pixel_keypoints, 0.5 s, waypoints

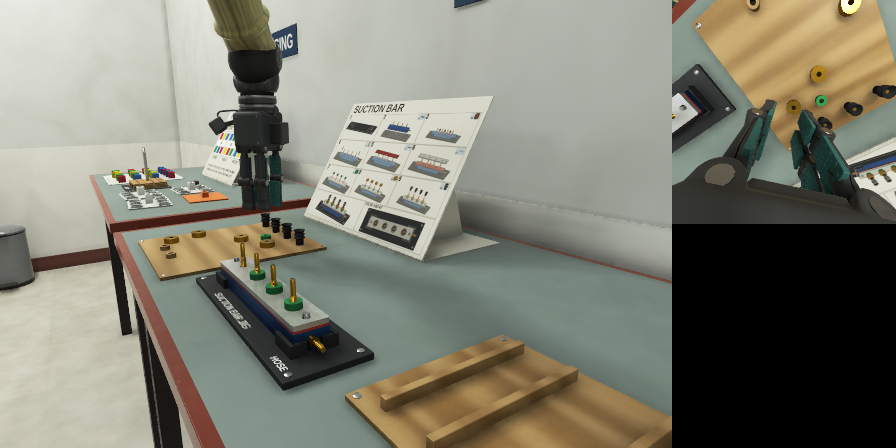R -130 -46 786, 1 97 23, 33 -22 92, 32. Camera 1019, -2 -97 -24

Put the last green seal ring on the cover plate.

R426389597426486596432478593
